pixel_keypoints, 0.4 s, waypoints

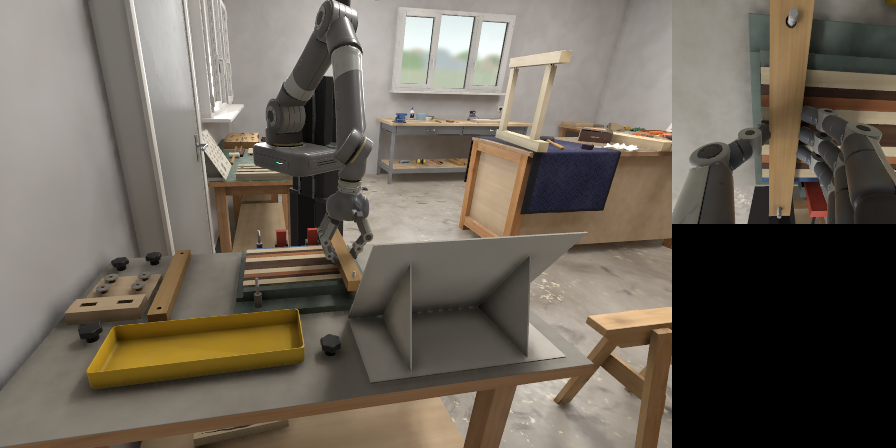R 21 75 956, -7 92 38, -98 0 -21, 34, tips 0 -29 175, 30 28 178, 0 28 178, -30 28 178. Base. Camera 1353, 3 -93 -37

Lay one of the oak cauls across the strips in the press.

R510479501517540502496541500t500497500i500503500m500503500r500503500 B500500500
